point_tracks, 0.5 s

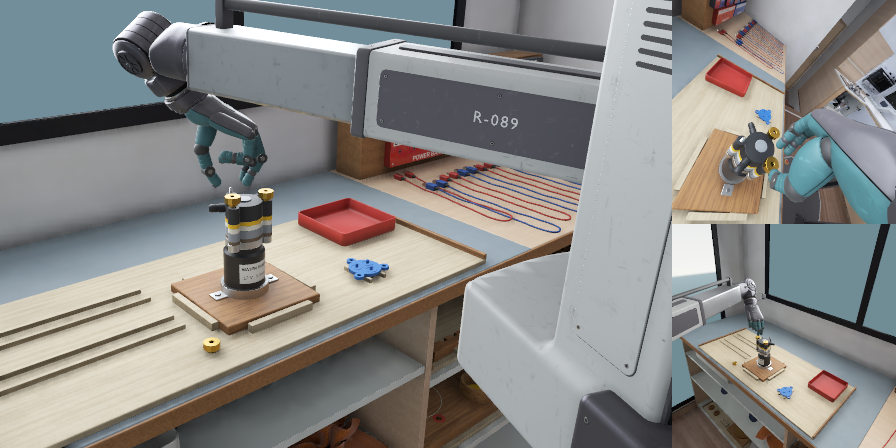R -159 -71 1055, -3 92 38, 93 -12 35, 30, tips 14 25 121, 24 70 123, 6 70 123, -9 32 78, -18 32 70. Base. Camera 572, 3 -92 -38
0: (227.5, 97.4, 1.009)
1: (213.5, 177.5, 1.046)
2: (246.0, 174.4, 1.063)
3: (0.014, 0.025, 0.121)
4: (0.024, 0.070, 0.123)
5: (0.006, 0.070, 0.123)
6: (-0.009, 0.032, 0.078)
7: (-0.018, 0.032, 0.070)
base: (0.000, 0.000, 0.000)

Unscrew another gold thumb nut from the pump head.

0: (228.0, 112.7, 1.017)
1: (216.0, 191.4, 1.056)
2: (244.5, 188.6, 1.071)
3: (0.016, 0.032, 0.120)
4: (0.024, 0.069, 0.123)
5: (0.006, 0.066, 0.121)
6: (-0.009, 0.031, 0.076)
7: (-0.017, 0.032, 0.069)
